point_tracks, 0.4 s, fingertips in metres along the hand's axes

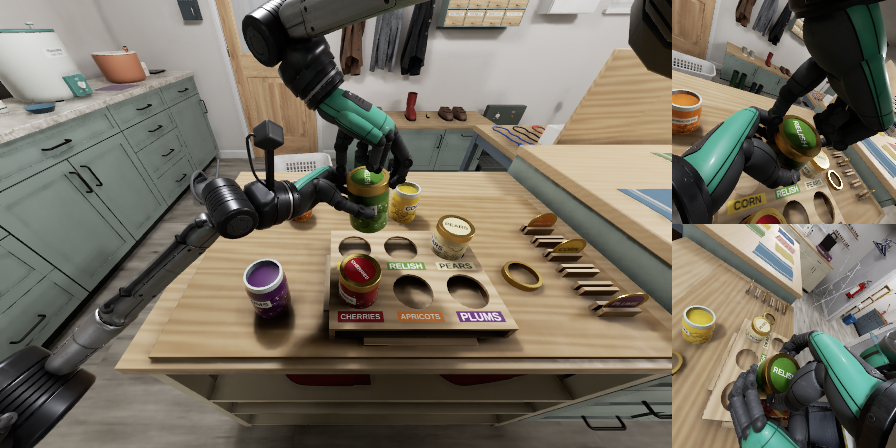R 54 -79 374, 8 75 66, 97 9 -22, 65, tips 15 6 125, 25 85 125, 6 87 125, -10 43 56, -22 42 51. L 53 -46 398, 93 28 24, -1 67 -74, 65, tips 13 -7 124, 22 -87 125, 5 -88 125, -13 -86 122, -27 -84 109. Base. Head 0 30. Camera 434, 0 -75 -67
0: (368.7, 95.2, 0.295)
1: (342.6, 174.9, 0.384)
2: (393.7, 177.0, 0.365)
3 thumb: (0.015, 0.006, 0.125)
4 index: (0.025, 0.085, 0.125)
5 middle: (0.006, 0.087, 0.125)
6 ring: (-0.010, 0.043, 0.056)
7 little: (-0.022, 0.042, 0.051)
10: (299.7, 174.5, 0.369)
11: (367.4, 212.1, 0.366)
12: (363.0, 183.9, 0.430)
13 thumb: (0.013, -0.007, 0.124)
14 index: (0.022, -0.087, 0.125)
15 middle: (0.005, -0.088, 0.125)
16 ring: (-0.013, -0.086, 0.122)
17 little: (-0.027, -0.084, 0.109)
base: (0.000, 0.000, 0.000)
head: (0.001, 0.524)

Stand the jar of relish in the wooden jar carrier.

0: (368.6, 94.4, 0.294)
1: (347.3, 174.6, 0.381)
2: (388.4, 176.6, 0.365)
3 thumb: (0.024, 0.040, 0.119)
4 index: (0.021, 0.069, 0.123)
5 middle: (0.005, 0.067, 0.121)
7 little: (-0.021, 0.041, 0.052)
10: (298.0, 175.0, 0.369)
11: (366.1, 212.7, 0.366)
12: (361.1, 183.5, 0.432)
13 thumb: (0.012, -0.006, 0.124)
14 index: (0.022, -0.089, 0.126)
15 middle: (0.005, -0.090, 0.125)
16 ring: (-0.013, -0.088, 0.122)
17 little: (-0.027, -0.086, 0.109)
